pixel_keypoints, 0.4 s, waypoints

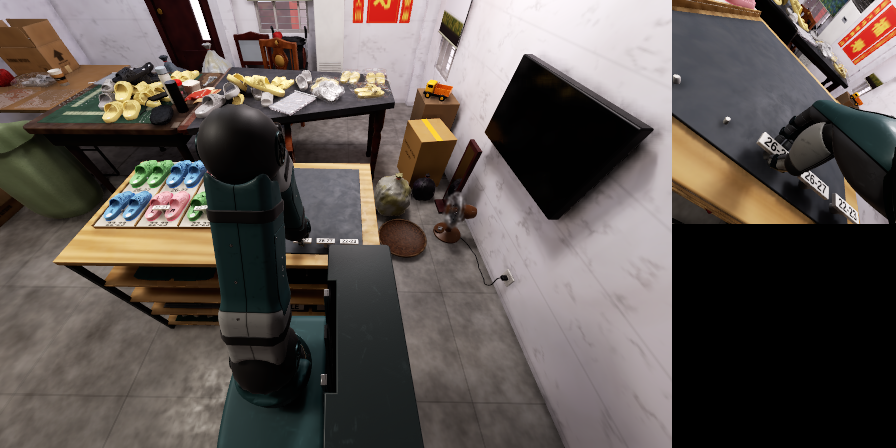R -122 54 871, 1 64 77, 2 -77 64, 18, tips 15 29 125, 21 62 126, 4 62 125. Base. Head -90 50. Camera 746, 0 -64 -77

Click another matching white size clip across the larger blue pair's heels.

R461482486465519494465513482t502519494i500490497m500495498 B500500500
